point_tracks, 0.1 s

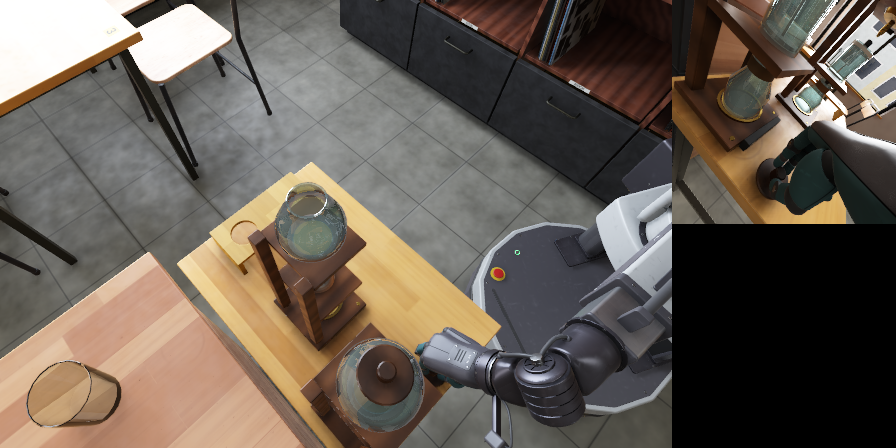R 176 260 714, 2 47 88, -83 -49 28, 13, tips 15 33 122, 24 61 122, 6 61 123, -9 31 78, -19 32 71. Base. Camera 789, -2 -47 -88
0: (449.2, 357.6, 0.608)
1: (442.1, 374.5, 0.710)
2: (425.5, 363.6, 0.719)
3: (0.015, 0.033, 0.122)
4: (0.024, 0.061, 0.122)
5: (0.006, 0.061, 0.123)
6: (-0.009, 0.031, 0.078)
7: (-0.019, 0.032, 0.071)
base: (0.000, 0.000, 0.000)

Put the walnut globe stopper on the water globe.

0: (449.2, 357.6, 0.608)
1: (441.3, 373.9, 0.710)
2: (426.3, 364.1, 0.718)
3: (0.015, 0.037, 0.120)
4: (0.023, 0.062, 0.122)
5: (0.006, 0.061, 0.122)
6: (-0.009, 0.030, 0.075)
7: (-0.017, 0.032, 0.068)
